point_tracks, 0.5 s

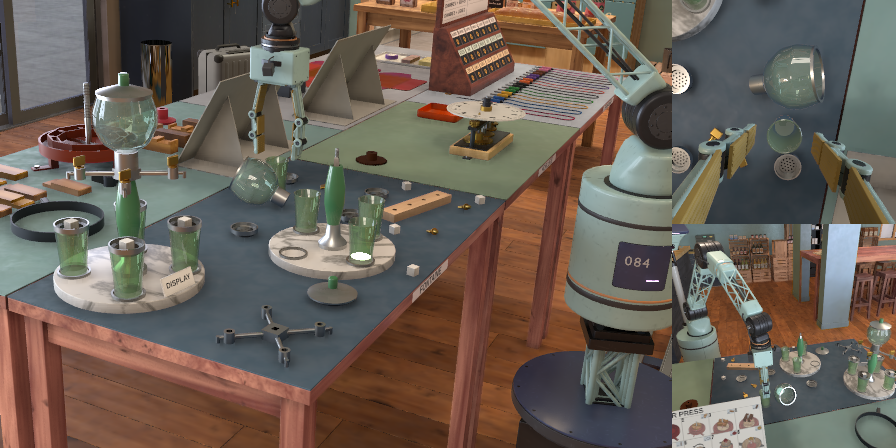R -141 -186 2199, -5 93 35, -90 -20 39, 88. Camera 738, 5 -93 -36
0: (277.9, 97.1, 2.156)
1: (296.4, 149.5, 2.178)
2: (257.3, 142.3, 2.220)

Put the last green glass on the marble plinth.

0: (277.7, 108.4, 2.166)
1: (296.0, 160.5, 2.188)
2: (257.1, 153.1, 2.230)
